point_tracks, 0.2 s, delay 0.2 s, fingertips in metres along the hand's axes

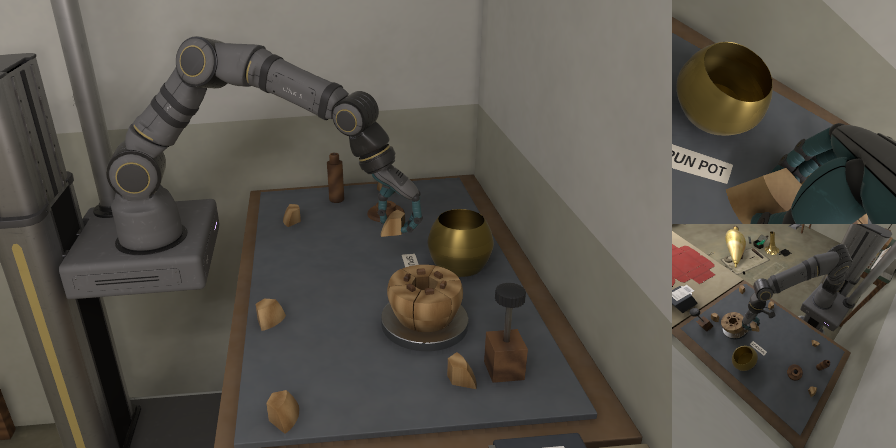R 110 -4 1180, -13 84 53, 91 31 -26, 29, tips 13 17 104, 18 59 105, 3 59 105. Base. Camera 694, -5 -89 -46
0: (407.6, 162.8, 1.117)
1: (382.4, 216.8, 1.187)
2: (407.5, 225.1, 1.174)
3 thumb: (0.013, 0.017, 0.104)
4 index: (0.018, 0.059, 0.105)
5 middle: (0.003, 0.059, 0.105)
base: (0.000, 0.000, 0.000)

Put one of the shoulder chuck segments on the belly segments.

0: (407.9, 164.5, 1.114)
1: (386.4, 219.6, 1.182)
2: (403.9, 225.4, 1.173)
3 thumb: (0.014, 0.032, 0.101)
4 index: (0.018, 0.051, 0.103)
5 middle: (0.004, 0.053, 0.103)
base: (-0.001, -0.087, 0.003)
